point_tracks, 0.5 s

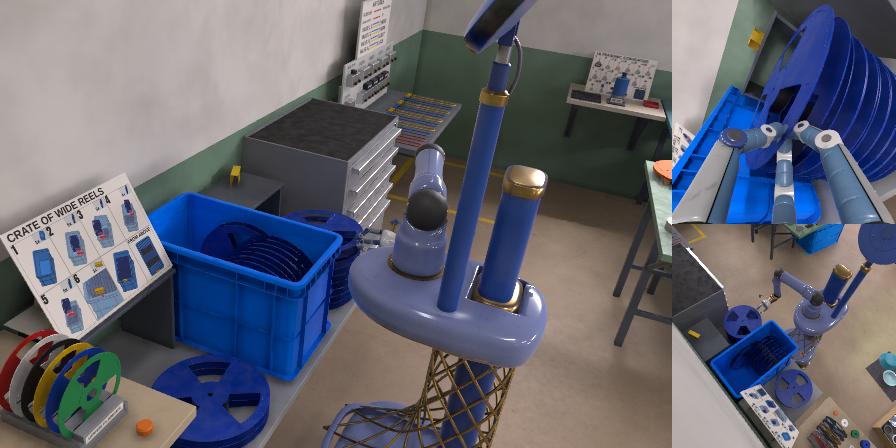R 78 57 2138, -93 -7 37, 9 91 39, 0, tips 0 -8 145, 5 3 145, -4 3 146. Base. Camera 1293, 10 -88 -47
0: (389.7, 241.9, 2.093)
1: (356.9, 236.7, 2.134)
2: (357.4, 241.8, 2.142)
3: (0.000, -0.008, 0.145)
4: (0.005, 0.003, 0.145)
5: (-0.004, 0.003, 0.146)
base: (0.000, 0.000, 0.000)

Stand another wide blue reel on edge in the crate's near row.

0: (394.8, 200.1, 2.061)
1: (358.7, 196.9, 2.086)
2: (364.2, 215.3, 2.113)
3: (0.000, 0.024, 0.118)
4: (-0.033, -0.019, 0.101)
5: (0.034, -0.020, 0.099)
